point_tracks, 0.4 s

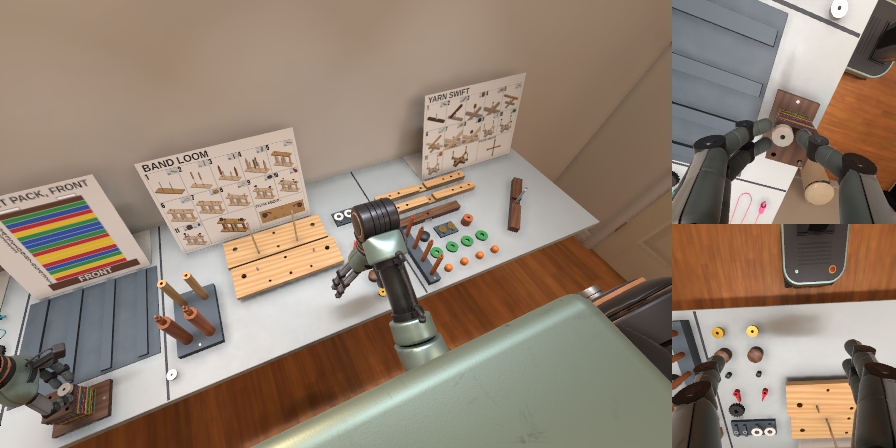R 70 134 715, 0 60 80, -92 30 -23, 126, tips 0 -75 146, 12 74 147, -12 74 147. L -563 341 602, 0 60 80, 62 62 -47, 26, tips 0 22 145, 12 -21 146, -12 -21 146. Base. Camera 787, 0 -60 -80
0: (368.0, 251.9, 0.619)
1: (389.9, 267.5, 0.732)
2: (336.0, 288.3, 0.698)
3: (0.000, -0.075, 0.146)
4: (0.012, 0.074, 0.147)
5: (-0.012, 0.074, 0.147)
10: (10.0, 378.1, 0.506)
11: (63.8, 398.7, 0.591)
12: (59.8, 379.0, 0.613)
13: (0.000, 0.022, 0.145)
14: (0.012, -0.021, 0.146)
15: (-0.012, -0.021, 0.146)
base: (0.000, 0.000, 0.000)

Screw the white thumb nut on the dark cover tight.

0: (368.1, 251.9, 0.619)
1: (389.9, 267.5, 0.732)
2: (336.1, 288.2, 0.698)
10: (10.8, 377.4, 0.507)
11: (73.9, 387.4, 0.603)
12: (51.6, 388.3, 0.602)
13: (0.000, 0.021, 0.145)
15: (-0.012, -0.020, 0.146)
